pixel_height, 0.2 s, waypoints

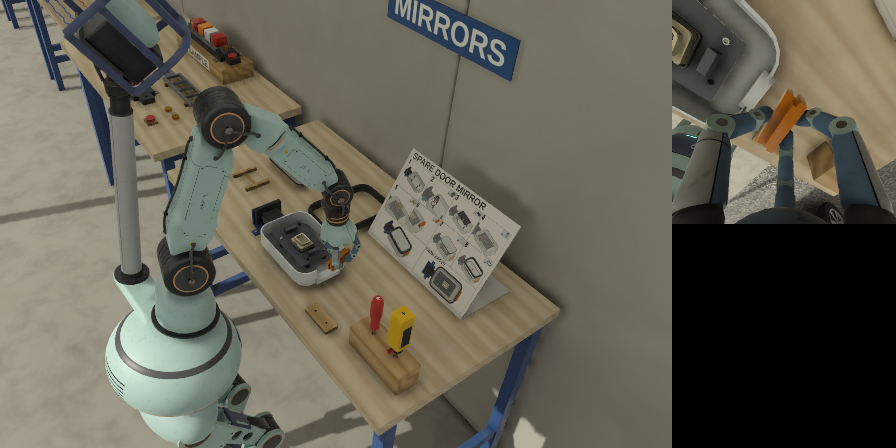R 39 1124 1161, 8 100 6, 72 -1 -70, 24, tips 0 -23 147, 14 12 145, -14 12 145. Base. Camera 1241, 2 65 76, 100 -2 0

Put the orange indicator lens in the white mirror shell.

R330255111501516512485t500511496i495493497m505491497 B500500500
